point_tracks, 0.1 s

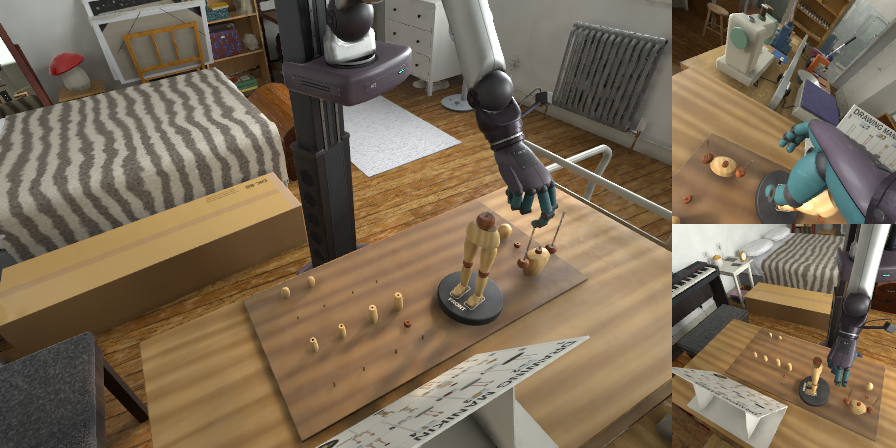R 372 -28 756, 19 72 67, 38 58 -72, 58, tips 15 9 125, 23 82 126, 6 81 125, -10 40 66, -21 39 59. Base. Camera 721, -8 -76 -64
0: (535.6, 157.4, 0.675)
1: (511.4, 197.9, 0.784)
2: (540.9, 219.9, 0.728)
3: (0.015, 0.009, 0.125)
4: (0.023, 0.082, 0.126)
5: (0.006, 0.081, 0.125)
6: (-0.010, 0.040, 0.066)
7: (-0.021, 0.039, 0.059)
base: (0.000, 0.000, 0.000)

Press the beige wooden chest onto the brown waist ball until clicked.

0: (563.4, 159.6, 0.713)
1: (529.8, 201.8, 0.815)
2: (559.4, 221.4, 0.763)
3: (0.015, 0.011, 0.124)
7: (-0.021, 0.040, 0.060)
